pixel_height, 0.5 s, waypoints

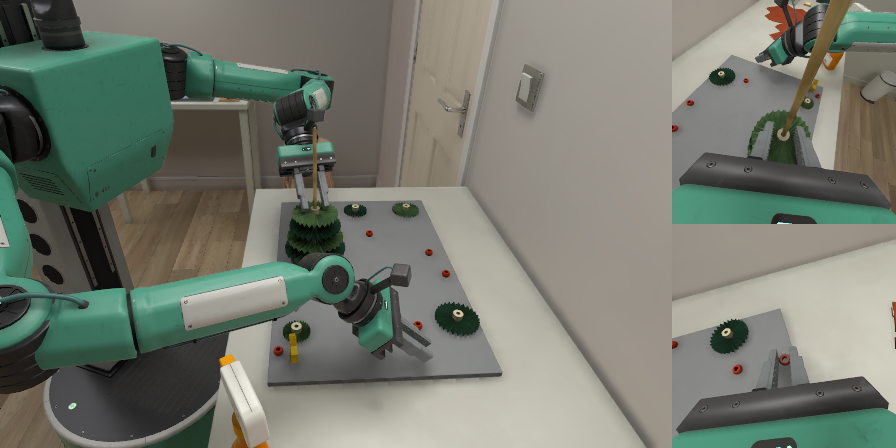R 151 532 460, 76 64 -4, -5 0 -100, 16. L -32 421 719, 22 64 -73, -96 0 -29, 31. Base. Camera 591, 1 55 84, 100 -2 0

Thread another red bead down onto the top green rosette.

R394281148500482501499 L313192183500500500500 B500500500
